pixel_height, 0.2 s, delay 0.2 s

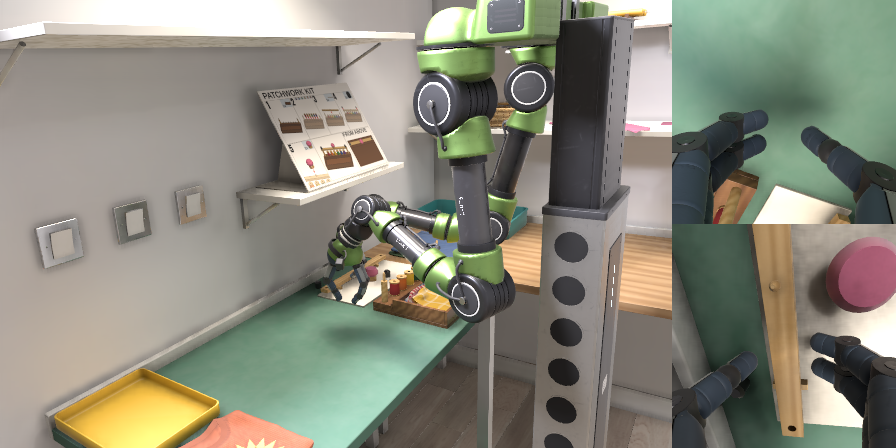R -3 618 1615, -13 99 9, 80 16 -57, 43, tips 0 -31 145, 12 30 147, -12 30 147. L -5 558 1271, -1 100 0, -96 -1 27, 27, tips 0 23 146, 12 -21 147, -12 -22 147. Base. Camera 670, -2 28 96, 100 6 0

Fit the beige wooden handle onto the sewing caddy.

R345275030487500483501t500500500i500500500m500501500 L346295113500500500499t500500500i500500500m500500500 B500500500
